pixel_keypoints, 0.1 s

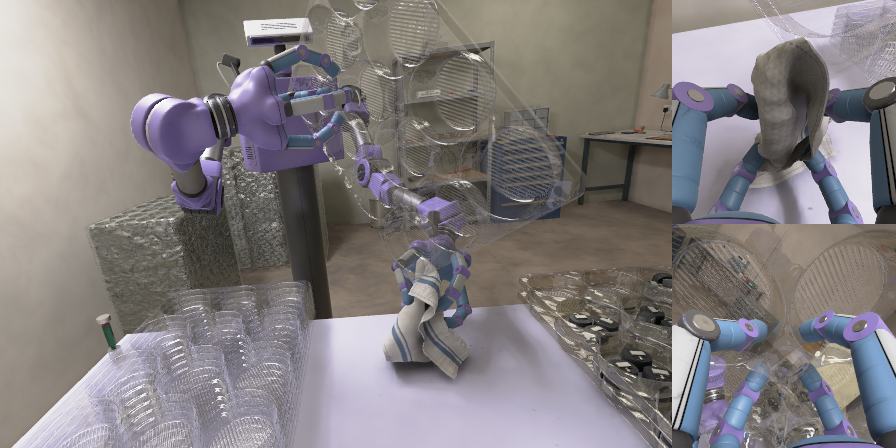R -3 -224 588, 88 -32 36, 46 33 -82, 51, tips 0 -36 179, 35 0 178, 0 35 178, -35 0 178. L 172 162 628, -33 65 -69, -83 -55 -12, 63, tips 0 44 175, 38 0 173, 0 -38 173, -38 0 173. Camera 462, -11 -95 -29

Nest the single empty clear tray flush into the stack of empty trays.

R432327500490305490505306510t500509496i487497494m505488495r512503496 L598562494579623496601645490t500487497i485500497m500515497r515500497
